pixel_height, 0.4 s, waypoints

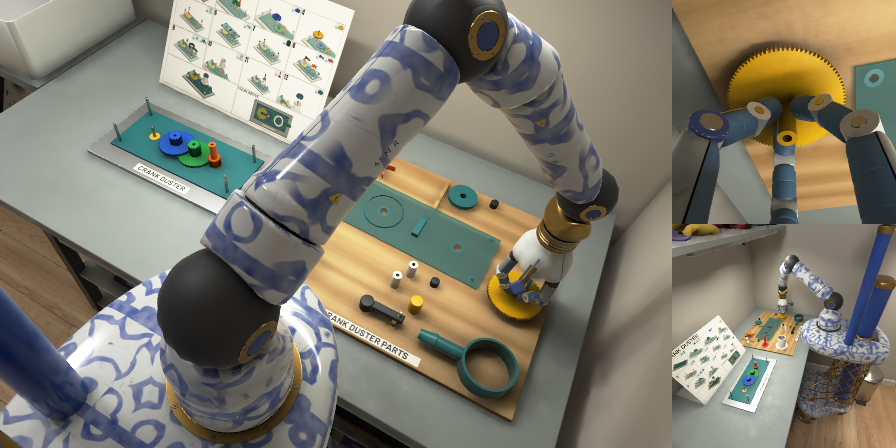R 369 733 440, 1 100 0, -30 0 95, 11, tips 0 -11 147, 12 7 148, -14 8 147. Base. Camera 785, 6 79 61, 100 -7 0

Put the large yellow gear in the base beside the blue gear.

R518281070500500500489t500506497i493495496m504498498 B500500500
